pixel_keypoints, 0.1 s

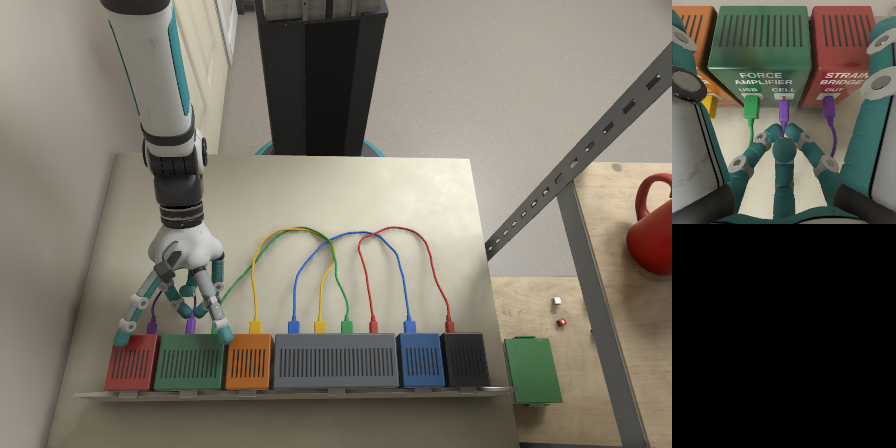R -227 136 692, -3 94 35, -63 -29 72, 87, tips 0 -124 123, 112 -36 129, 6 7 147, 13 -17 93, -9 -3 146. Base. Camera 756, 6 -43 -90

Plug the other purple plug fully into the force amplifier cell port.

R349527498369653500344611495t500500499i500500500m487490490r500500500l514507490 B500500500
